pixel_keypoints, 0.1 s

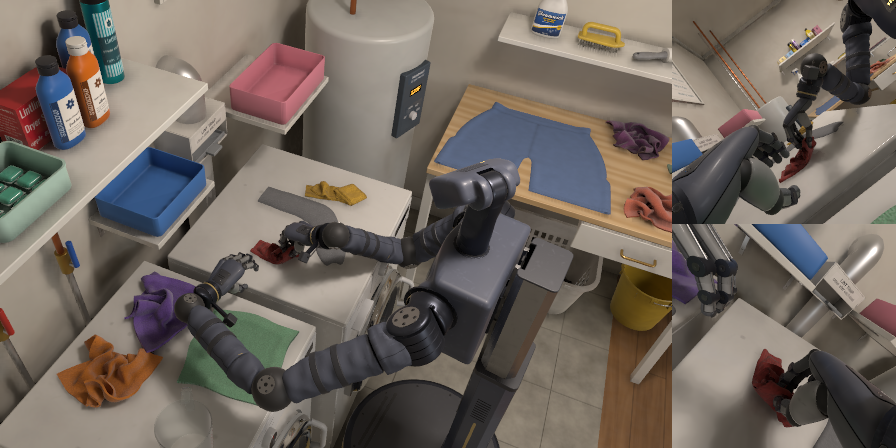R -137 80 1794, -26 55 79, -74 -64 21, 5, tips 15 38 124, 21 58 125, 4 58 125, -12 53 122, -27 56 109. L -237 144 1671, 31 14 94, -44 90 1, 41, tips 15 -19 124, 21 -75 126, 4 -75 126, -13 -75 122, -28 -78 110. Base. Camera 2224, 6 -70 -71

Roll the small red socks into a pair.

R463506496459545495454540494t500504499i500497499m500499500r500500500l500500500 L392573500407594500418560500t500501500i500500500m500500500l500501500 B500500500
